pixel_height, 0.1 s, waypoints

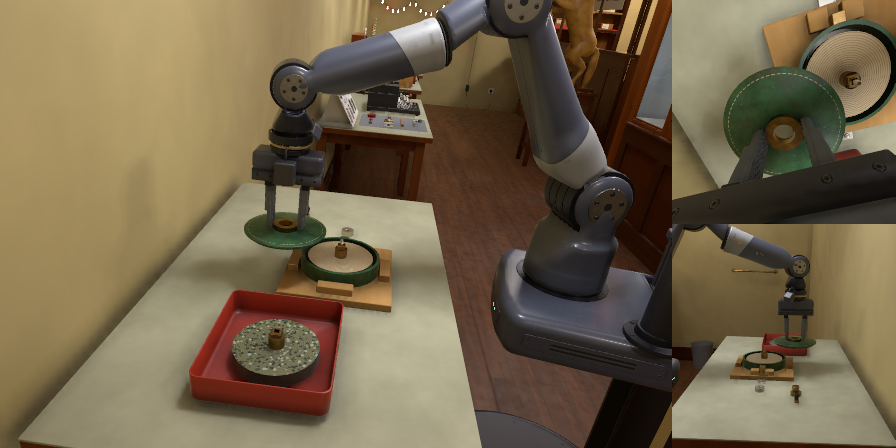R -59 332 734, -2 100 0, 100 2 -9, 41. Base. Camera 440, 3 41 91, 100 -8 0

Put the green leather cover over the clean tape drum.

R334213120500500498490 B500500500
